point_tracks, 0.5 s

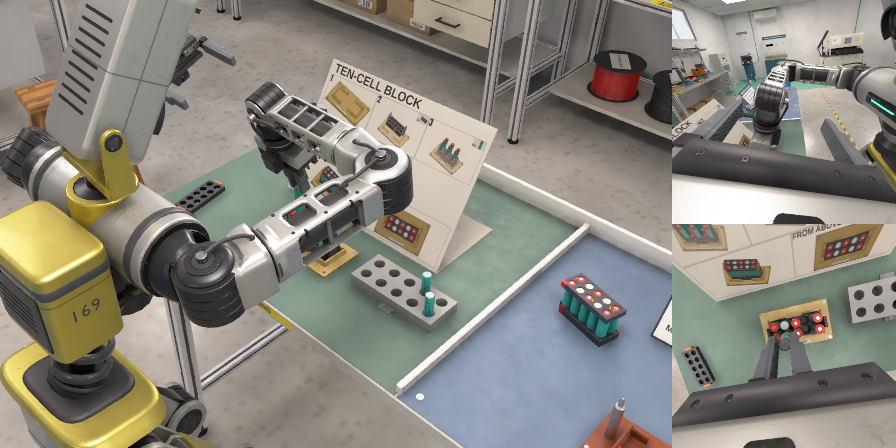R -70 -78 1456, 22 60 77, 71 44 -55, 17. L -228 -251 1328, 75 46 -47, -64 69 -34, 110. Base. Camera 996, 0 -78 -62
0: (281.1, 139.1, 1.364)
1: (291.9, 178.3, 1.466)
2: (304.9, 186.1, 1.446)
10: (160.4, 54.9, 1.384)
11: (178.2, 103.0, 1.306)
12: (229.9, 56.3, 1.350)
base: (0.000, 0.000, 0.000)

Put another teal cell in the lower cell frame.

0: (282.5, 153.1, 1.383)
1: (295.9, 192.6, 1.481)
2: (302.9, 196.9, 1.470)
